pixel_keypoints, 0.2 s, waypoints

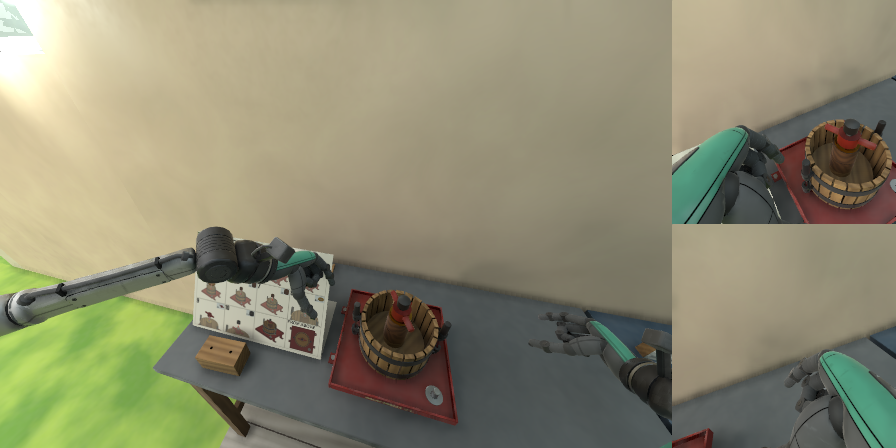R 455 234 496, -52 20 83, 73 -41 55, 47, tips 15 4 124, 15 89 125, 6 43 74, -10 40 66, -21 39 60. L -28 145 455, 45 82 34, -39 53 -75, 47, tips 15 -4 125, 15 -89 126, 6 -44 74, -10 -40 66, -22 -39 60. Base. Camera 675, 0 -81 -58

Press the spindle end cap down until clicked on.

done
